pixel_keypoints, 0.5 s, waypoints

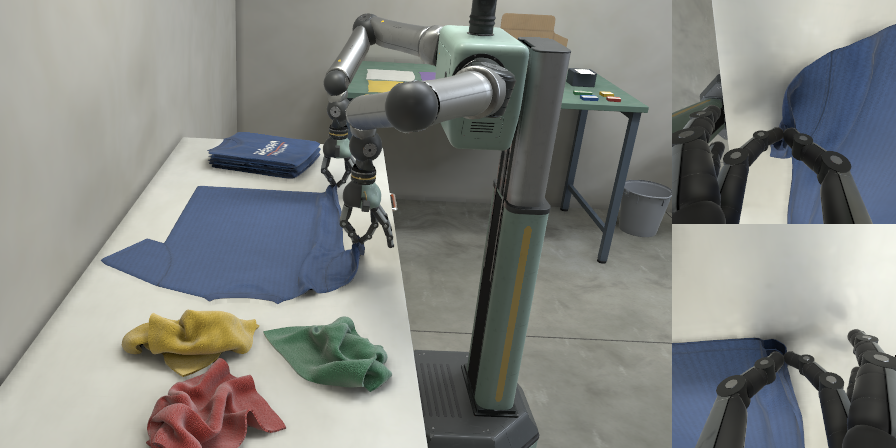R 1 -134 2182, -4 91 41, 100 5 -1, 0, tips 0 -9 146, 23 78 145, 0 7 148, -23 86 142. L 56 31 1697, -5 91 40, -100 -5 -1, 0, tips 0 8 146, 23 -77 145, 0 -8 148, -23 -78 145. Base. Camera 1625, 5 -91 -41

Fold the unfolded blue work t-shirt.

R493371496489426496495427496t500530482i500500500m500457469r500503498 L503421488497490489505491489t500471481i500500500m500543469r500499500 B500500500
